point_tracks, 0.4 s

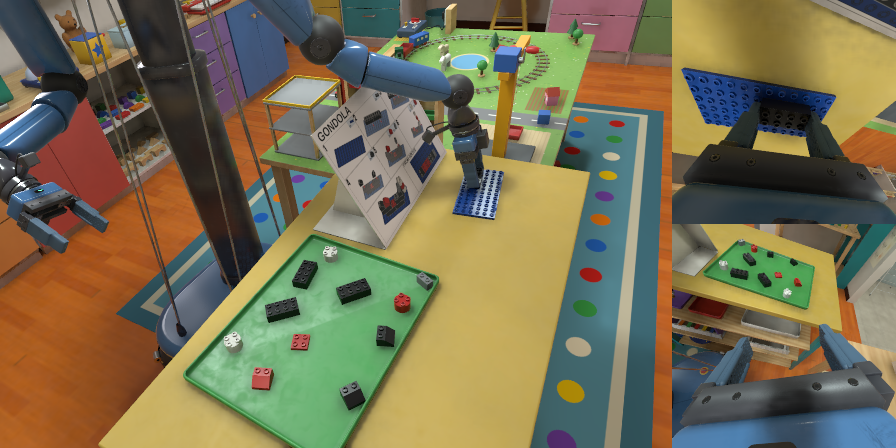R -487 18 870, 82 58 0, -25 34 -91, 94. L 348 -124 1135, 35 77 54, 36 -64 68, 63. Base. Camera 709, -12 -76 -64
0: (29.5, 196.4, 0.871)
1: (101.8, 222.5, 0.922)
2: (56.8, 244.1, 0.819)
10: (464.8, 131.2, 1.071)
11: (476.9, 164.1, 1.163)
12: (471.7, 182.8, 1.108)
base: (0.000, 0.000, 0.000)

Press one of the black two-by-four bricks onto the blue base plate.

0: (29.4, 196.4, 0.871)
1: (101.7, 222.4, 0.922)
2: (56.7, 244.0, 0.819)
10: (464.6, 134.5, 1.076)
11: (476.2, 168.2, 1.165)
12: (471.6, 184.7, 1.116)
